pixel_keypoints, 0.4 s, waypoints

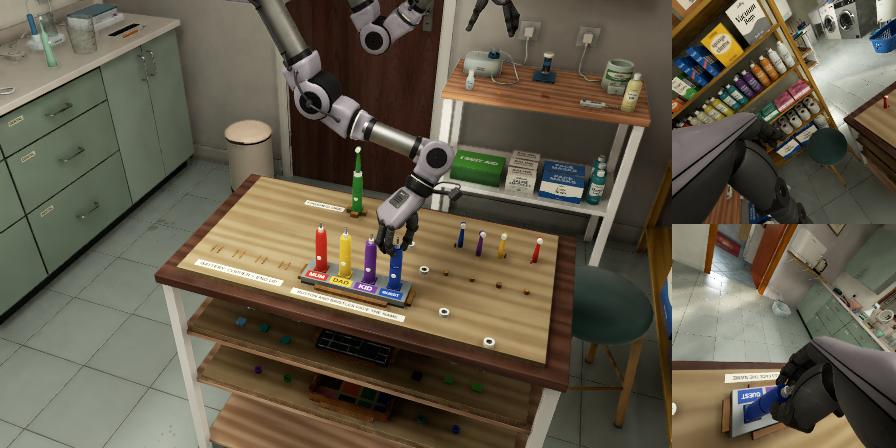R 140 56 1310, 1 82 57, -86 31 -42, 19, tips 14 30 124, 22 64 125, 5 64 125, -12 42 57, -27 38 53. L 431 -542 1616, 0 82 58, -94 -20 28, 96, tips 15 12 123, 26 -105 124, 5 -106 125, -16 -106 122, -40 -102 103. Base. Camera 953, 0 -82 -58

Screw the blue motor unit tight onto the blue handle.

R563469501569534497550536505t500498500i500501500m500502500r500500501l500500501 L659145500 B500500500
